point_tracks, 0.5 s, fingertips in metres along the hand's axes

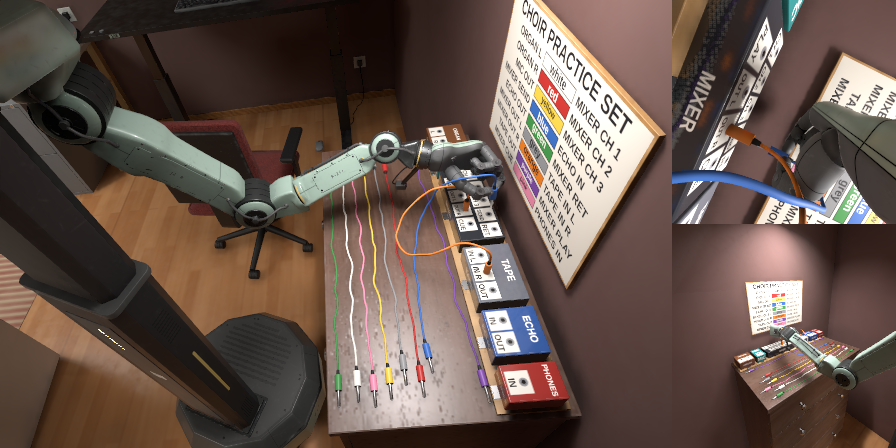R 352 -71 875, 61 69 -38, 79 -53 30, 0, tips 23 44 128, 24 69 130, 8 54 76, -13 52 67. Base. Camera 797, -12 -64 -76
0: (456.1, 155.7, 0.921)
1: (493.0, 192.6, 0.872)
2: (499.1, 188.0, 0.878)
3 thumb: (0.023, 0.044, 0.128)
4 index: (0.024, 0.069, 0.130)
5 middle: (0.008, 0.054, 0.076)
6 ring: (-0.013, 0.052, 0.067)
base: (0.000, 0.000, 0.000)

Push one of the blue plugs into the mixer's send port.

0: (455.9, 156.6, 0.923)
1: (492.8, 193.3, 0.874)
2: (498.9, 188.6, 0.880)
3 thumb: (0.026, 0.063, 0.117)
4 index: (0.028, 0.050, 0.118)
5 middle: (0.008, 0.053, 0.077)
